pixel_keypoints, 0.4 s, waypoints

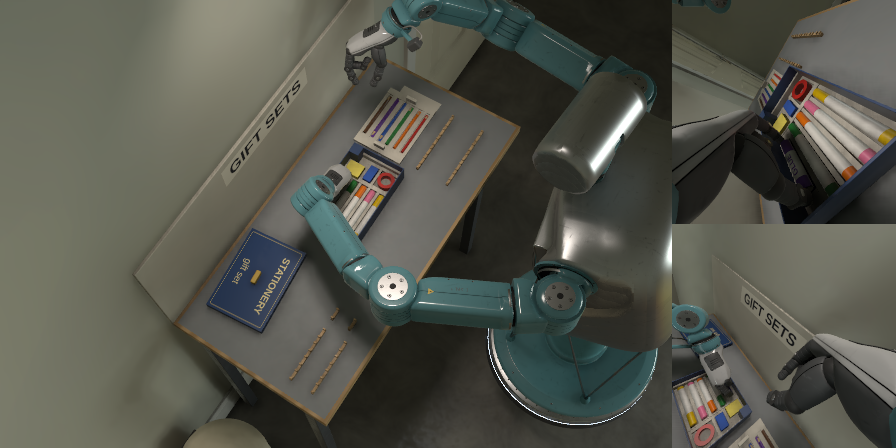R 60 -303 1800, 1 70 72, -99 -11 12, 11, tips 15 28 125, 15 65 125, 7 43 74. L -9 -74 1978, -15 27 95, -54 78 -31, 53, tips 15 0 125, 15 -90 125, 6 -45 62. Base. Camera 1799, -7 -41 -91

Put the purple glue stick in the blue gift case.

R528211500533285500521283500t500500500i500499500m500500500 L503426500486471499505431500t500504500i500497500m500500500 B500500500
